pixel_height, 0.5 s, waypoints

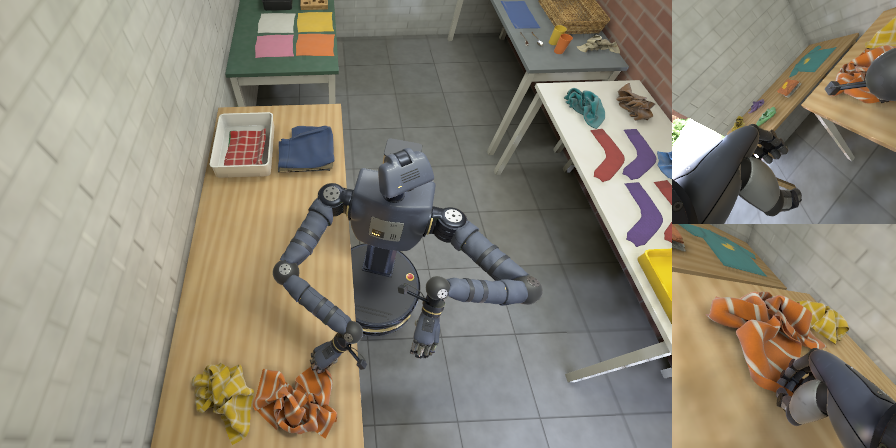R -48 1410 259, -5 100 -6, -88 -7 -47, 0, tips 17 47 118, 21 60 123, 4 63 123, -13 65 122, -28 67 109. L 256 1220 303, -2 100 -8, 27 8 96, 52, tips 15 -13 124, 21 -80 125, 4 -81 125, -13 -80 122, -27 -82 110. Base. Camera 1423, -1 85 53, 100 1 0

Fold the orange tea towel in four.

R326365011500500500500t501512495i499489497m500492499r500493500l500493500 L415341203500499501500t500500500i500500500m500500500r500500500l500500500 B500500501
